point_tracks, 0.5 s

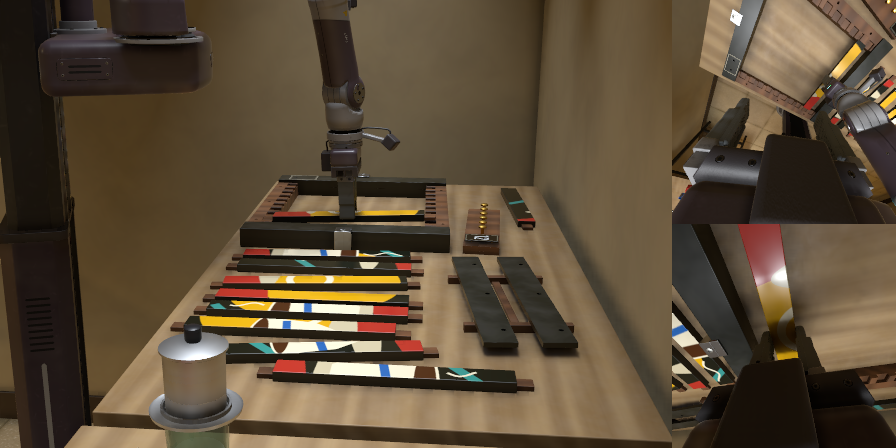R 23 -27 1633, 4 96 26, 11 -27 96, 34. L -6 -355 1723, 0 96 26, 24 26 -94, 94. Base. Camera 456, 0 -96 -26
0: (344.9, 146.7, 1.601)
1: (346.0, 212.4, 1.607)
2: (348.6, 205.3, 1.659)
10: (331.9, -15.4, 1.691)
11: (338.8, 48.4, 1.669)
12: (325.4, 44.8, 1.776)
base: (0.000, 0.000, 0.000)

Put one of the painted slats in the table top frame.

0: (347.1, 150.7, 1.603)
1: (345.8, 217.3, 1.602)
2: (349.1, 208.3, 1.668)
10: (331.7, -15.4, 1.691)
11: (338.7, 48.4, 1.669)
12: (325.3, 44.8, 1.776)
